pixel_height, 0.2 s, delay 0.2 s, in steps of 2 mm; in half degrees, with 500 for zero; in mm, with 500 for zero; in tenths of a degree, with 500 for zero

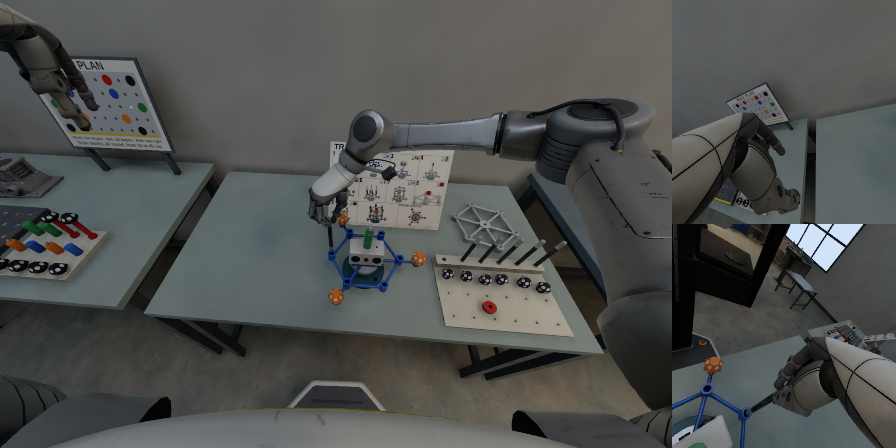R -13 459 399, 2 100 1, -91 2 -42, 3, tips 17 44 134, 25 62 134, 7 64 133, -11 43 72. L -402 174 383, 0 100 0, 47 0 -89, 35, tips 13 -16 134, 16 -87 136, 7 -47 80, -11 -43 71. Base. Camera 1486, 0 77 64, 100 0 0

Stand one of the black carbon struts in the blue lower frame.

R331220511500500502497t502510497i499496499m500496498r500500499 L085110656500500500501t500500500i500500500m500500500r500500500 B500500500
